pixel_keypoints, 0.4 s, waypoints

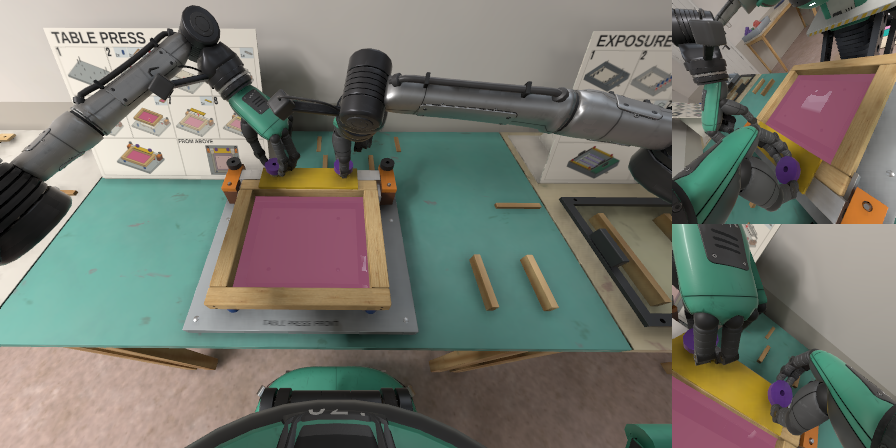R 15 -120 495, -1 58 81, 0 -81 58, 31, tips 14 25 124, 24 71 125, 6 72 125, -10 42 56, -22 42 51. L -125 -122 499, 0 57 82, -88 -39 27, 31, tips 16 -25 124, 24 -70 125, 6 -70 125, -10 -43 56, -22 -42 51. Base. Head 0 46. Camera 440, 0 -57 -82

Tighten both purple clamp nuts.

R508323498504418509508401489t503522493i498488497m500487496l500500500 L424324502433403501444415500t499480494i498510497m500511496r500500500l501501501
